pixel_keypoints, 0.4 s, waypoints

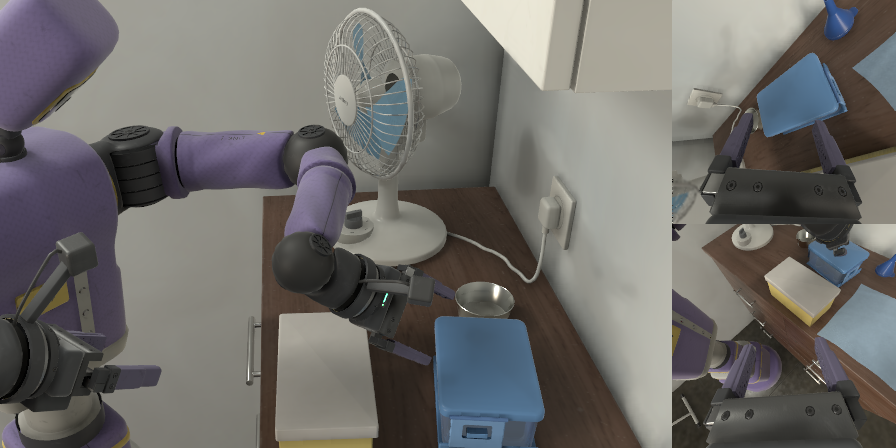R -201 125 690, 50 16 85, 80 29 -53, 68. L 107 113 845, 79 41 45, -37 91 -18, 68. Camera 691, -1 -86 -51

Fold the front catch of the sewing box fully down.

done
